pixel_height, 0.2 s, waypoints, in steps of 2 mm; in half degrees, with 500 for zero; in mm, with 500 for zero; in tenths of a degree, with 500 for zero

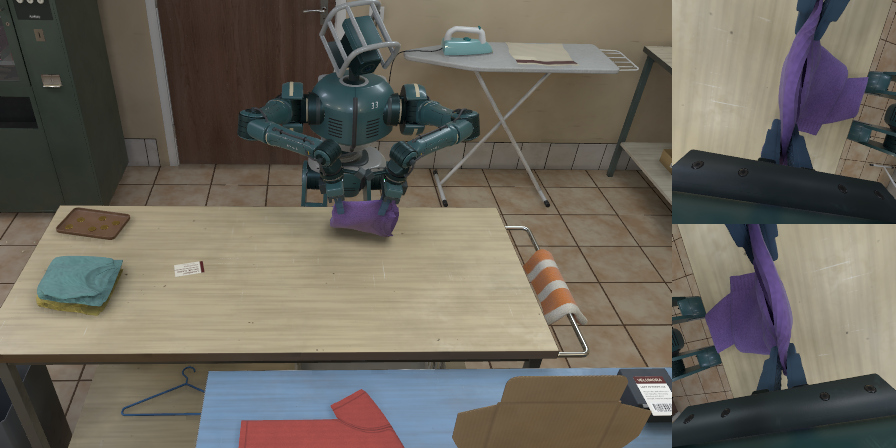R 46 1040 1493, 20 97 11, 4 10 -99, 9. L 171 1042 1496, -21 97 10, -3 -10 99, 10. Base. Camera 2050, 2 59 81, 100 -3 0

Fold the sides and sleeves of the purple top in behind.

R339217493503500500497 L381217493503500499497 B500500500
